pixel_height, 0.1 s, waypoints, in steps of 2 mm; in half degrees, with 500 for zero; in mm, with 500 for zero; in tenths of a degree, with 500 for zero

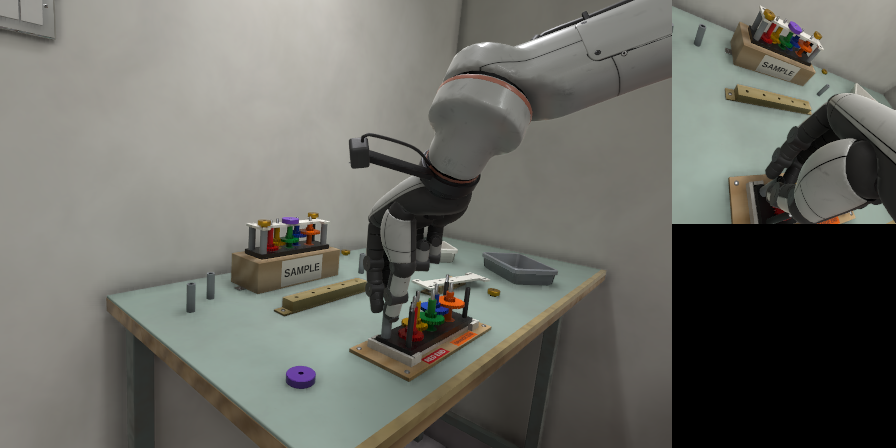R 86 193 529, 0 100 5, -20 -4 98, 3, tips 21 54 177, 34 77 178, 8 79 178, -14 58 86, -31 57 79. Base. Camera 1065, 1 17 99, 100 -7 0

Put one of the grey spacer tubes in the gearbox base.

R388301437500500500502t500498500i500501500m500502500r500500500l500500500 B500500500
